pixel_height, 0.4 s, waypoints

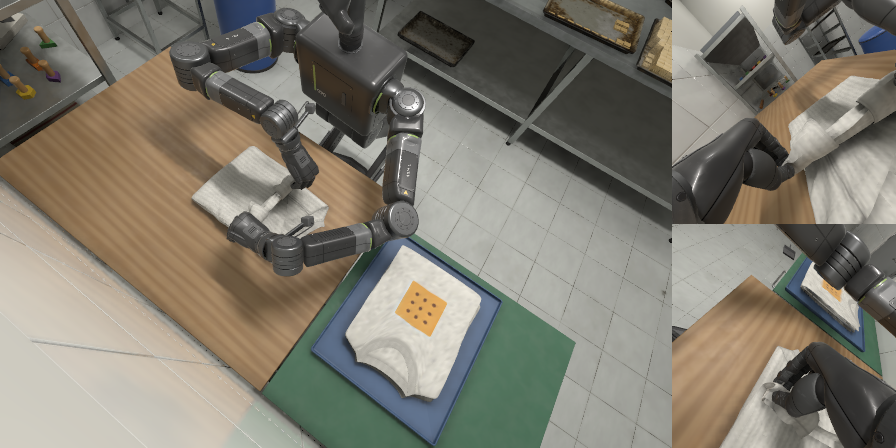R -5 855 535, -16 98 13, 76 21 -62, 3, tips 15 32 125, 22 51 126, 4 50 126, -13 48 122, -28 49 109. L -146 855 359, -28 93 23, 72 36 -59, 2, tips 13 -35 125, 17 -53 126, 2 -50 127, -12 -47 122, -28 -49 110. Base. Camera 945, 10 91 41, 99 -11 0

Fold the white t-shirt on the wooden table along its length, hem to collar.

R301178088500500501497t503527490i497484493m501491496r500500499l500500500 L246230087500500500498t505472489i503517493m502510495r500500500l500500500 B500500500
